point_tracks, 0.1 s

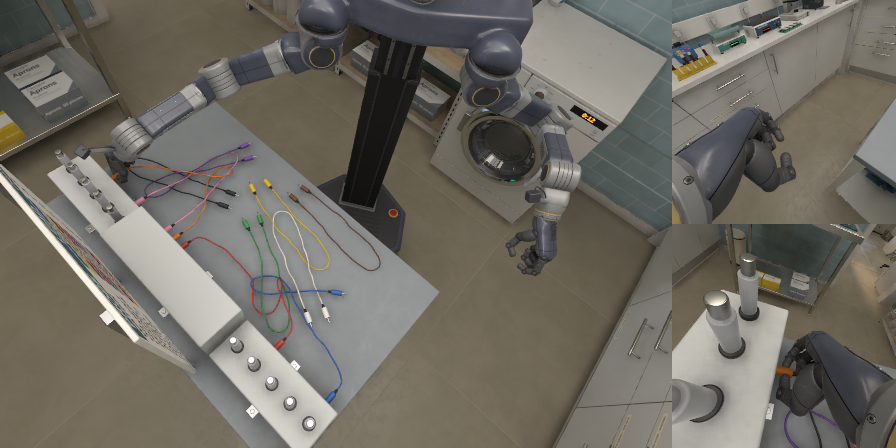R -612 -128 1067, -26 69 67, -62 -66 44, 1, tips 14 35 106, 19 57 107, 7 45 62, -10 43 56, -22 42 51. L 452 97 968, -48 55 68, -38 -83 40, 9, tips 17 -30 106, 18 -65 108, 7 -43 74, -10 -40 66, -21 -39 60. Base. Camera 982, 10 -47 -88
0: (111.8, 141.6, 0.987)
1: (118.7, 179.6, 1.062)
2: (116.0, 175.1, 1.071)
3: (0.014, 0.035, 0.106)
4: (0.019, 0.057, 0.107)
5: (0.007, 0.045, 0.062)
6: (-0.010, 0.043, 0.056)
7: (-0.022, 0.042, 0.051)
10: (553.4, 236.3, 0.886)
11: (509.1, 256.1, 0.974)
12: (515.6, 266.1, 0.962)
13: (0.017, -0.030, 0.106)
14: (0.018, -0.065, 0.108)
15: (0.007, -0.043, 0.074)
16: (-0.010, -0.040, 0.066)
17: (-0.021, -0.039, 0.060)
base: (0.000, 0.000, 0.000)

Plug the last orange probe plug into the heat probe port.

0: (108.9, 143.5, 0.982)
1: (115.5, 181.6, 1.058)
2: (113.0, 177.2, 1.066)
3: (0.020, 0.054, 0.094)
4: (0.023, 0.037, 0.093)
5: (0.007, 0.045, 0.063)
6: (-0.010, 0.044, 0.055)
7: (-0.021, 0.042, 0.051)
10: (553.1, 236.8, 0.886)
11: (508.8, 256.4, 0.974)
12: (515.3, 266.5, 0.962)
14: (0.017, -0.064, 0.108)
